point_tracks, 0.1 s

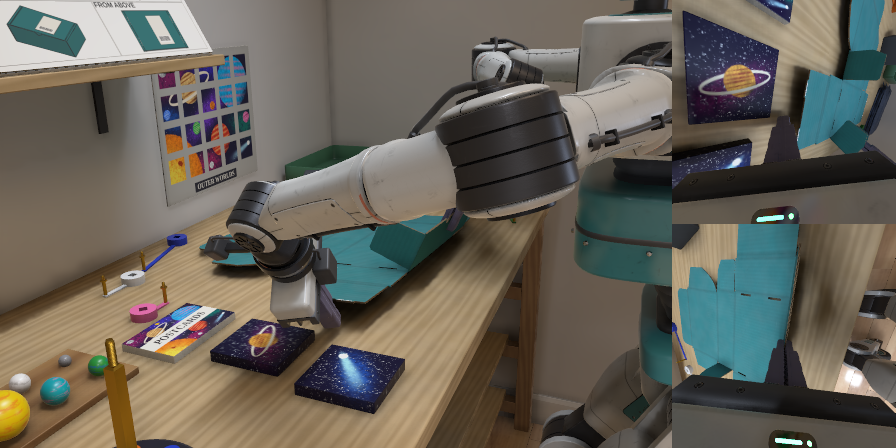R 199 -4 1095, -34 85 41, 82 48 -31, 2. L -8 131 874, 27 54 80, 1 -83 55, 0. Base. Camera 1216, -4 -95 -31
0: (479.1, 159.5, 1.046)
1: (443.4, 217.5, 1.099)
2: (454.7, 223.7, 1.092)
10: (302.1, 276.7, 0.778)
11: (329.3, 310.5, 0.880)
12: (329.1, 323.6, 0.869)
base: (0.000, 0.000, 0.000)

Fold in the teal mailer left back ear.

0: (479.5, 158.4, 1.046)
1: (444.0, 216.8, 1.098)
2: (454.1, 222.3, 1.092)
10: (310.3, 272.1, 0.799)
11: (336.3, 305.9, 0.900)
12: (335.7, 319.0, 0.889)
base: (0.000, 0.000, 0.001)
